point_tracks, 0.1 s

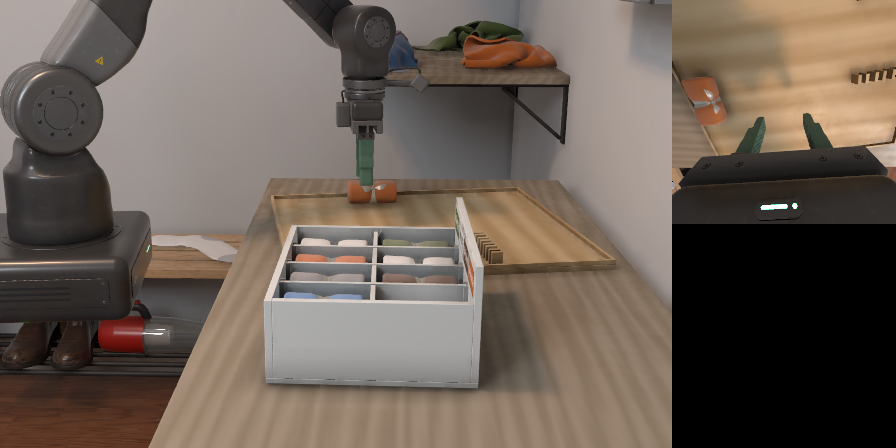R 46 -81 1447, 0 96 27, 5 27 -96, 54. Base. Camera 419, 0 -96 -28
0: (363.9, 97.2, 1.414)
1: (361.6, 167.4, 1.483)
2: (365.5, 177.5, 1.412)
base: (0.000, 0.000, 0.000)

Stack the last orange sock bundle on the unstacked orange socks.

0: (367.1, 96.2, 1.466)
1: (364.6, 163.9, 1.535)
2: (369.0, 173.7, 1.464)
